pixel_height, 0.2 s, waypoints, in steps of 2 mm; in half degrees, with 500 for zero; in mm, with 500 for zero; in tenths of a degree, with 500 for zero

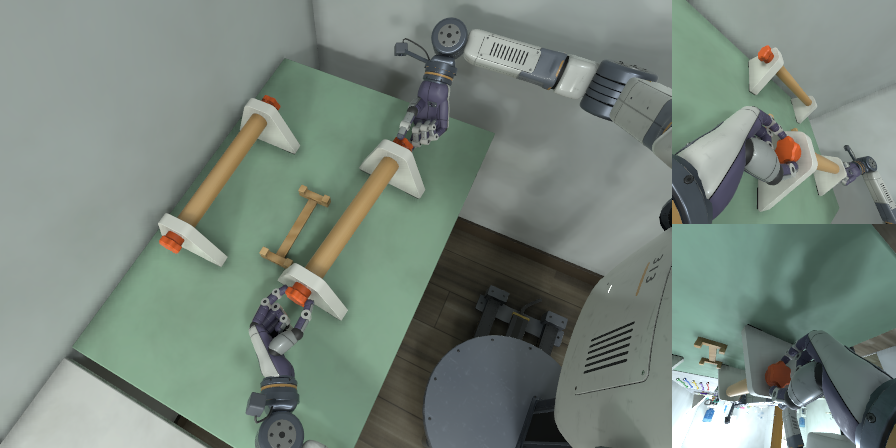R 100 767 543, -53 0 -85, 22 97 -13, 26, tips 15 18 124, 15 73 125, 7 44 63, -10 42 56, -22 42 51. L -113 763 219, 53 0 85, 83 -20 -52, 26, tips 14 -19 124, 15 -74 125, 7 -45 63, -10 -41 56, -22 -41 51. Base. Camera 1653, -5 90 43, 100 5 0

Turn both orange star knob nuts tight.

R403143443525500540506t500496500i500505500m500500506r500498505l500499504 L294298444474500460507t501505500i500495500m500502506r500501504l500501503 B500500500
